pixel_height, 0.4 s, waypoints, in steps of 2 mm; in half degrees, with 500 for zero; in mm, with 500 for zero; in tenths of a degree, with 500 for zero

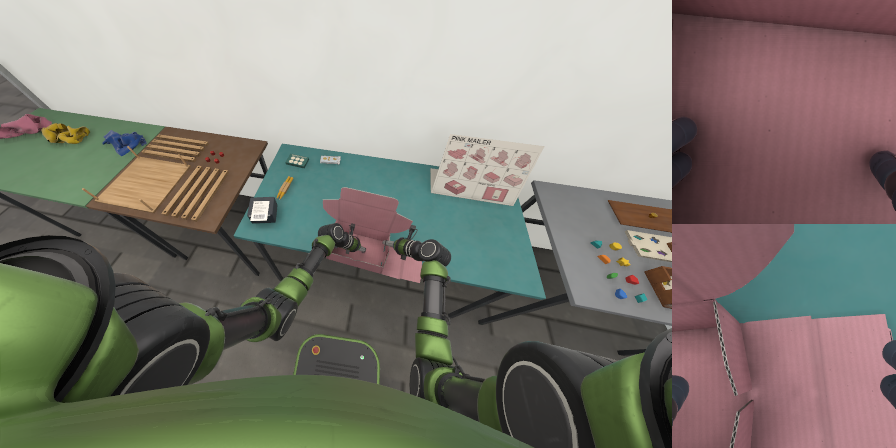R 270 836 412, 14 88 45, 96 0 -29, 119, tips 0 -69 146, 12 68 147, -12 68 147. L 64 929 454, 6 95 31, 96 2 -28, 108, tips 0 63 145, 12 -61 147, -12 -64 145. Base. Camera 1748, 0 85 53, 100 0 0

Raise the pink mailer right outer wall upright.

R411258455471509517504t500499500i500502500m500502500 L349248405500500501498t500499501i500500500m500503502 B500500500
